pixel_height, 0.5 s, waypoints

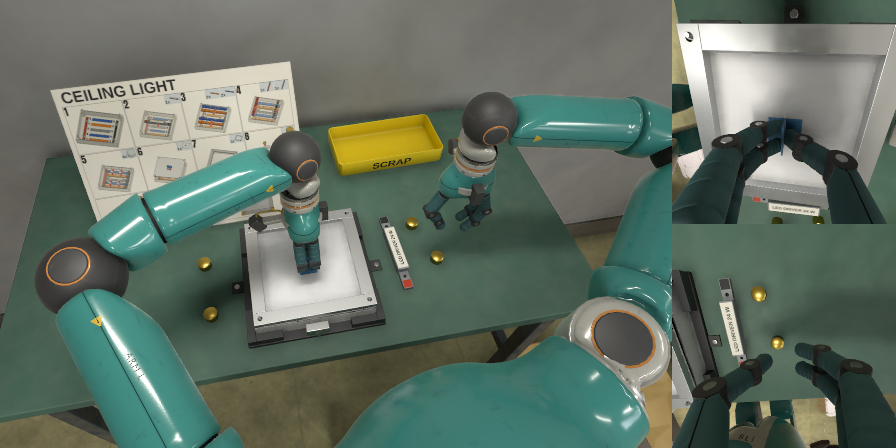R 217 630 465, 1 100 0, 98 -1 19, 24, tips 0 -21 145, 12 20 146, -12 20 147. L -44 671 410, 3 100 -9, -19 10 98, 0, tips 0 6 145, 12 -7 146, -12 -7 146. Base. Camera 738, 1 81 59, 100 -1 0

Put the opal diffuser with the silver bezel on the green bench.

R451220109500500500499t500500501m500501500 L305249096t500477485i500518491m500519490
